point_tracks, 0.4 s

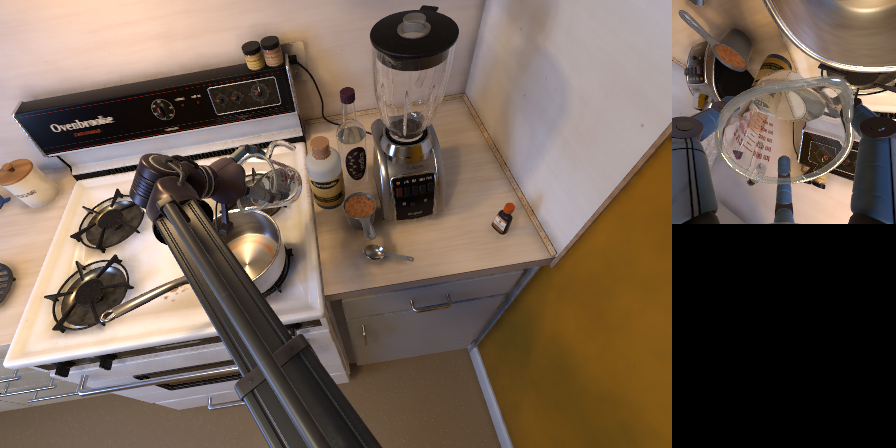R -161 -93 761, 47 -12 87, -79 -50 36, 104, tips 0 -63 146, 54 31 147, -48 28 147. Camera 1685, -11 -56 -82
0: (219.4, 180.9, 0.656)
1: (282.1, 193.8, 0.739)
2: (241.6, 167.7, 0.783)
3: (0.000, -0.063, 0.146)
4: (0.054, 0.031, 0.147)
5: (-0.048, 0.028, 0.147)

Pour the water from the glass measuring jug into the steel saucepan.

0: (218.2, 181.4, 0.653)
1: (278.9, 191.8, 0.738)
2: (243.3, 168.9, 0.777)
3: (0.000, -0.025, 0.142)
4: (0.007, -0.001, 0.133)
5: (-0.007, -0.002, 0.132)
